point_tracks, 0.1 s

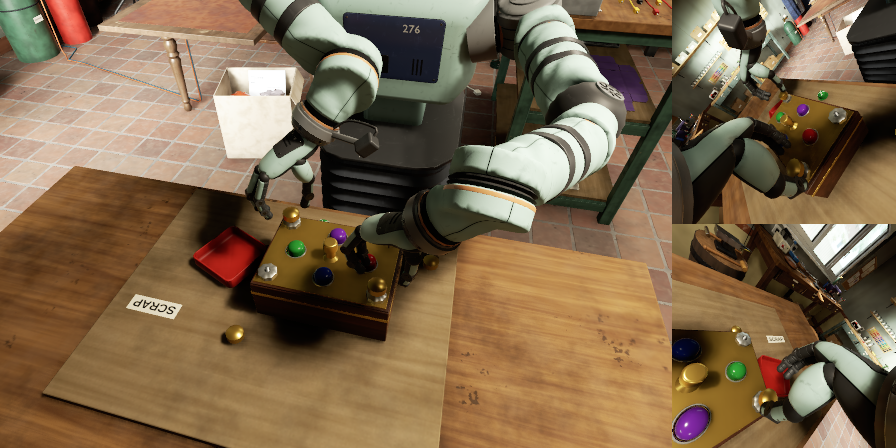R -72 -26 631, 1 71 70, -96 22 -20, 42, tips 13 12 104, 20 66 105, 5 67 106. L 58 58 544, 3 71 70, 88 32 -35, 42, tips 13 -12 105, 20 -66 105, 5 -67 105. Base. Camera 558, -2 -71 -70
0: (275.6, 133.0, 0.546)
1: (305.5, 200.1, 0.637)
2: (263.1, 209.1, 0.624)
3: (0.013, 0.012, 0.104)
4: (0.020, 0.066, 0.105)
5: (0.005, 0.067, 0.106)
10: (387.8, 196.2, 0.459)
11: (405.6, 278.7, 0.533)
12: (359.6, 260.9, 0.555)
13: (0.013, -0.012, 0.105)
14: (0.020, -0.066, 0.105)
15: (0.005, -0.067, 0.105)
base: (0.000, 0.000, 0.000)

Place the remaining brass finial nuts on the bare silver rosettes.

0: (264.1, 144.7, 0.529)
1: (293.9, 207.9, 0.626)
2: (254.9, 225.7, 0.601)
10: (403.1, 184.7, 0.473)
11: (419.1, 261.5, 0.553)
12: (370.1, 254.3, 0.562)
14: (0.020, -0.067, 0.105)
